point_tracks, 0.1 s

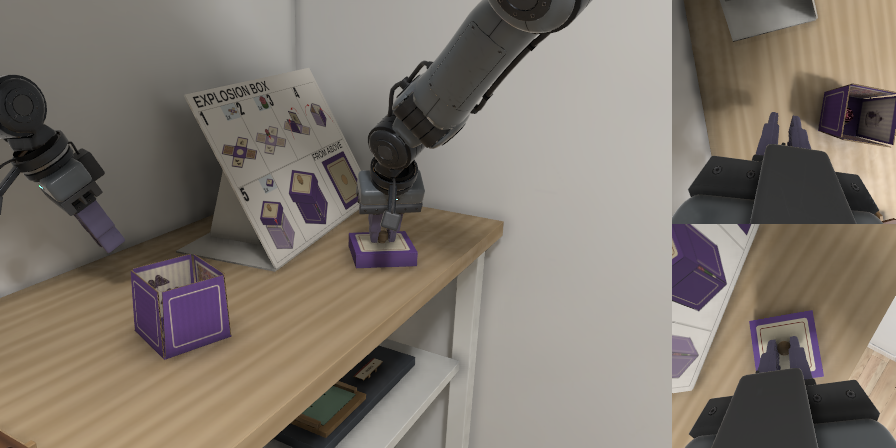R 76 12 1058, -6 63 77, 99 -4 11, 18. L -307 17 872, 37 73 57, 62 26 -74, 18. Base. Camera 410, 0 -94 -33
0: (390.7, 180.1, 0.966)
1: (370.1, 230.9, 1.056)
2: (393.1, 230.0, 1.060)
10: (51.4, 165.9, 0.804)
11: (111.6, 239.9, 0.858)
12: (101.4, 232.0, 0.886)
base: (0.000, 0.000, 0.000)

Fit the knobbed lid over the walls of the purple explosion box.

0: (390.0, 178.4, 0.964)
1: (371.8, 229.3, 1.055)
2: (389.8, 228.5, 1.058)
